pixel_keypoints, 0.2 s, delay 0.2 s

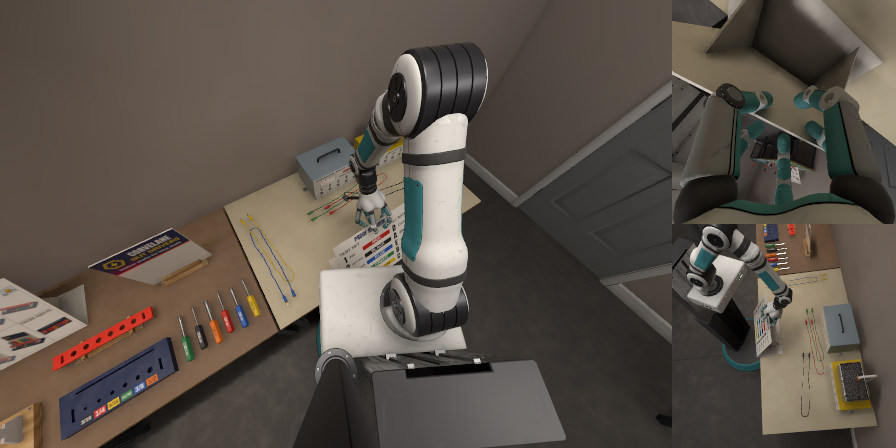R 150 1 847, 26 77 58, 95 -31 -2, 55, tips 0 -35 147, 31 -10 146, 22 30 146, -20 27 146, -33 -11 147. Base. Camera 1792, 0 -45 -89

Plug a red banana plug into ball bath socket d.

R531448479529494481545485481t500501500i501500500m498498500r499501500l501500500 B500500500
